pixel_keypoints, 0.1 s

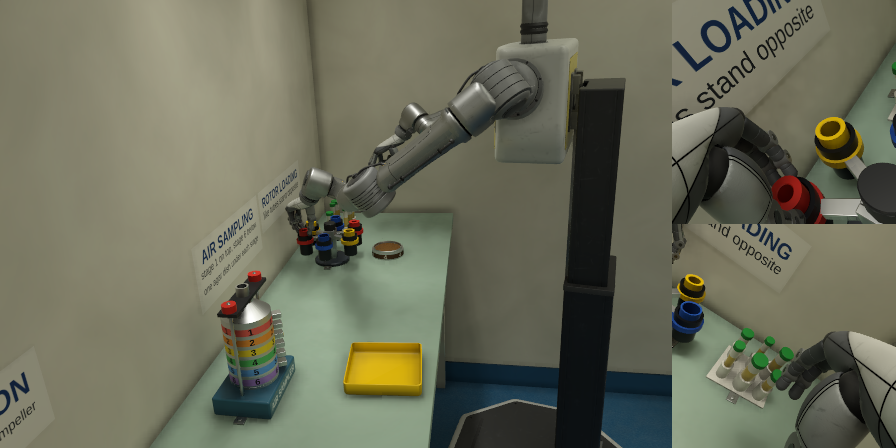R 186 -185 2085, 8 94 33, -95 -3 31, 63, tips 12 11 134, 26 90 136, 7 90 136, -11 43 71. L -104 19 1888, 10 88 46, 72 25 -64, 29, tips 15 -28 134, 26 -72 135, 7 -73 135, -11 -47 60. Base. Camera 1589, -8 -94 -33

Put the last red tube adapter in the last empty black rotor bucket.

R542380500553428500534429499t501505500i500491500m500496500r500500499 L463459500474511498462504501t500501500i500499500m500499500r500500500 B500500500
